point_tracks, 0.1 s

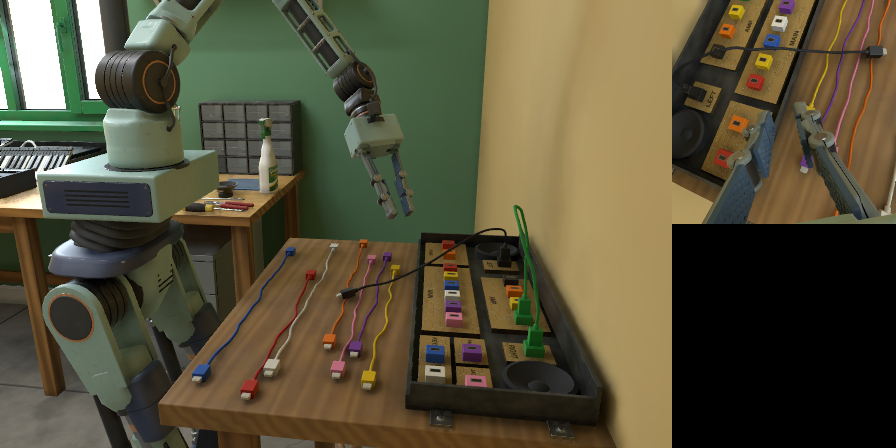R 116 -35 1031, 28 90 -33, -93 16 -34, 24. Base. Camera 384, -1 -96 -29
0: (377.6, 149.3, 1.071)
1: (407.5, 202.5, 1.039)
2: (386.7, 206.0, 1.024)
base: (0.000, 0.000, 0.000)

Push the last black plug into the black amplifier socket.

0: (386.5, 145.5, 1.043)
1: (403.4, 206.5, 1.020)
2: (385.8, 203.5, 0.993)
